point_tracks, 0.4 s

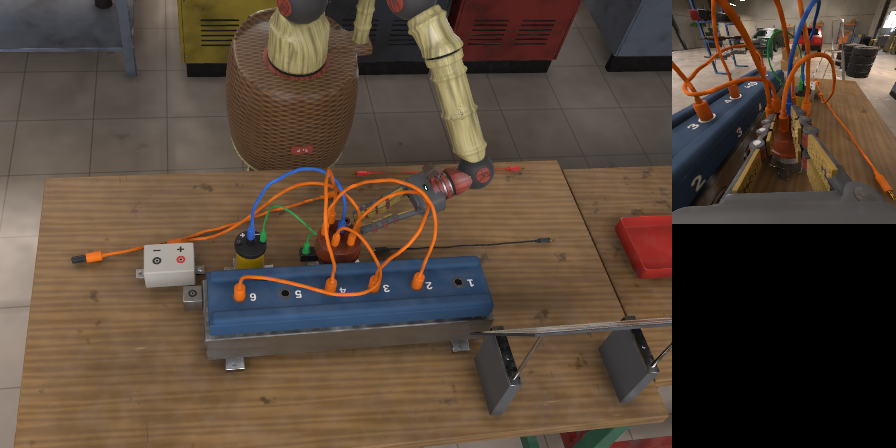R 65 -6 1649, -91 41 -11, -40 -76 51, 23. Base. Camera 2262, 11 -61 -78
0: (412.8, 198.3, 1.662)
1: (368.6, 227.7, 1.638)
2: (360.4, 213.0, 1.660)
base: (0.000, 0.000, 0.000)

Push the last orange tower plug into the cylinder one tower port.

0: (415.8, 196.3, 1.662)
1: (371.7, 225.7, 1.639)
2: (363.5, 211.0, 1.661)
